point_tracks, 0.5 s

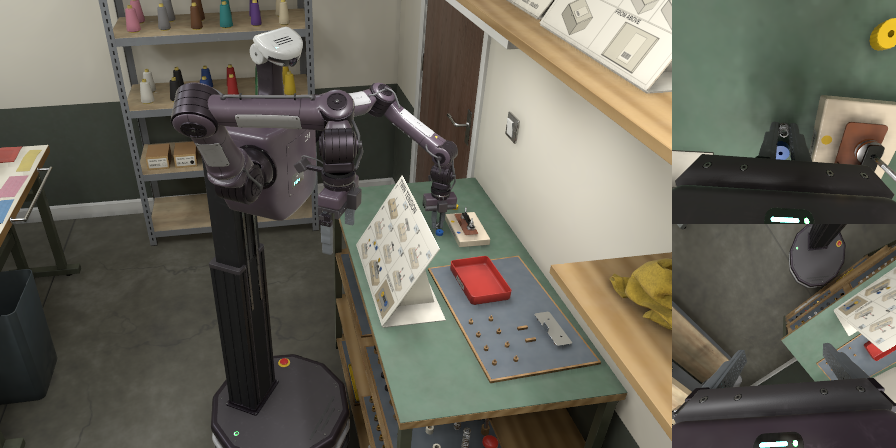R 6 20 1324, 1 84 55, 39 -51 77, 110. L 365 1 2216, 0 84 55, 99 -7 10, 15. Base. Camera 1238, -1 -84 -55
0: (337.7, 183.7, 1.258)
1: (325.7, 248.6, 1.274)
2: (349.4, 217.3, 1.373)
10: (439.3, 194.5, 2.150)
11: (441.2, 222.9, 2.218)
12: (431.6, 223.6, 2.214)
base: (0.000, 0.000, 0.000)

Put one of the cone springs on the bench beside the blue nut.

0: (336.7, 183.4, 1.258)
1: (324.8, 248.3, 1.274)
2: (348.5, 216.9, 1.374)
10: (438.4, 196.1, 2.155)
11: (442.3, 224.4, 2.222)
12: (429.2, 225.4, 2.218)
